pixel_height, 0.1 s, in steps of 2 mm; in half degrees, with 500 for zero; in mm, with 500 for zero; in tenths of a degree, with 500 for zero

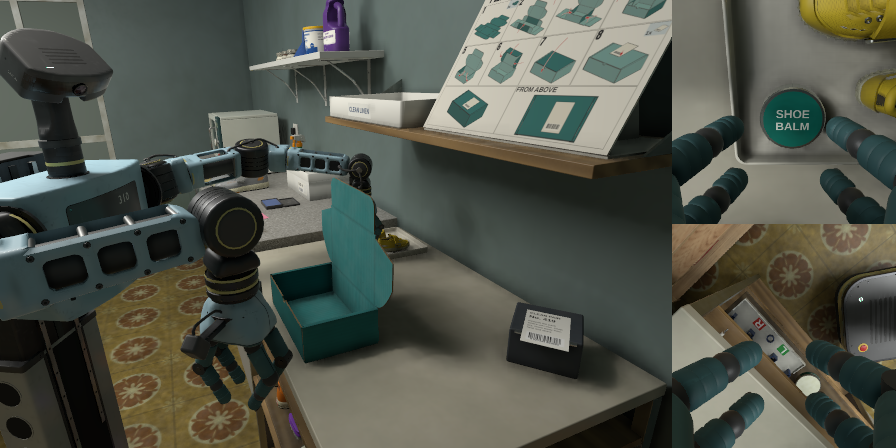R -127 362 435, 0 100 0, -95 0 30, 25, tips 19 -20 130, 19 21 131, -19 22 131, -19 -21 130. L 61 456 1176, 1 100 3, 94 -2 34, 48, tips 19 33 131, 19 -32 131, -19 -31 131, -19 32 131. Base. Camera 1403, -1 33 95, 100 4 0

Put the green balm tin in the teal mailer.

R246386521500500500491t500505499i500492498m500491498r500508498 L361238474500500500502t500501500i500498500m500498500r500502500 B500500500
